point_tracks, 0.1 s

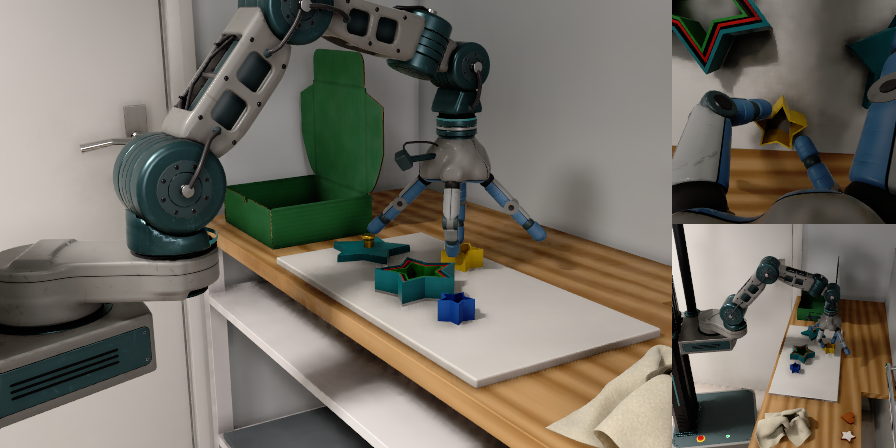R 181 24 1283, 2 97 26, 24 -25 94, 43, tips 0 -31 158, 124 0 138, 0 31 158, -124 0 138. Base. Camera 410, -3 -97 -26
0: (455.0, 161.0, 1.252)
1: (451.6, 244.6, 1.253)
2: (455.9, 233.4, 1.312)
3: (0.000, -0.031, 0.158)
4: (0.124, 0.000, 0.138)
5: (0.000, 0.031, 0.158)
6: (-0.124, 0.000, 0.138)
base: (0.000, 0.000, 0.000)

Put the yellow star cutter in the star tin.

0: (454.7, 165.9, 1.254)
1: (451.7, 248.5, 1.259)
2: (455.4, 238.8, 1.309)
3: (0.000, -0.026, 0.158)
4: (0.123, 0.000, 0.138)
5: (0.000, 0.026, 0.158)
6: (-0.123, 0.000, 0.138)
